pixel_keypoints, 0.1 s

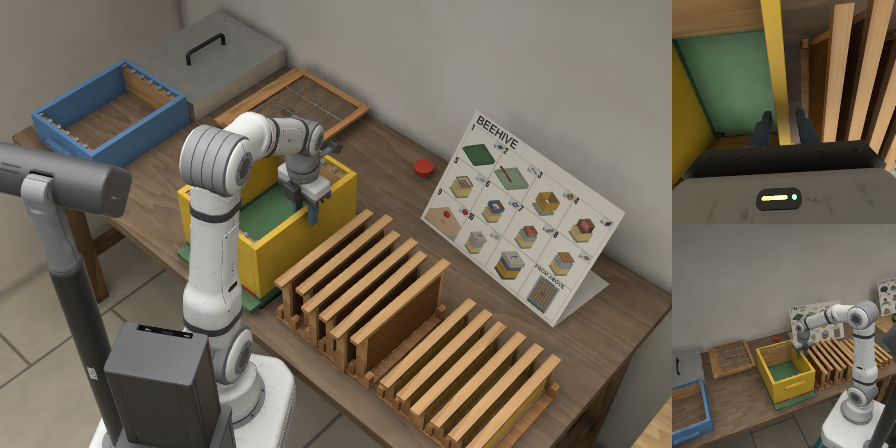R -65 -21 1896, 1 67 74, 73 50 -46, 34. Base. Camera 1552, 0 -68 -73

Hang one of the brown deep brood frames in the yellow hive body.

R468410475462464475478480477 B500500500
